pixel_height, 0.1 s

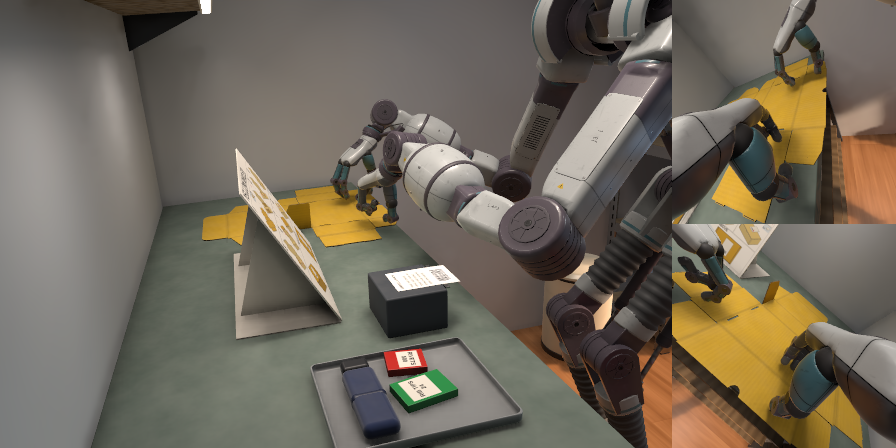R 33 449 1616, -1 100 1, -91 -1 -42, 62, tips 21 17 154, 30 99 154, 6 100 154. L 76 463 1373, -3 99 11, 68 9 -73, 26, tips 24 -26 133, 25 -90 135, 8 -54 93. Base. Camera 489, -2 32 95, 100 8 0

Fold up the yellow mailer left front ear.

R356191036500500500501t500500500i500500500m500500500 L376219021500501500500t500500500i499500500m501500500
